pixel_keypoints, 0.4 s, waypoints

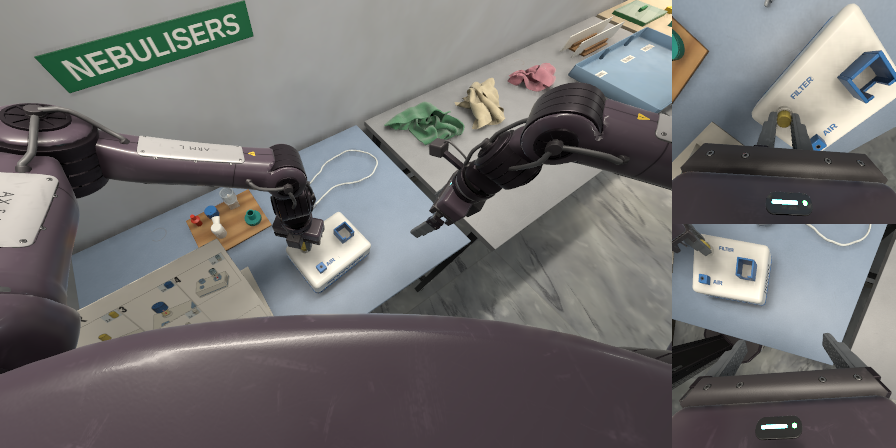R 207 -25 570, -22 32 92, 59 -71 39, 110. L -86 56 691, 0 48 88, 97 20 -11, 19. Base. Camera 1528, 0 -48 -88

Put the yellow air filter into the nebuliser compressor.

R629445500 L461497501476533499457526502 B500500500
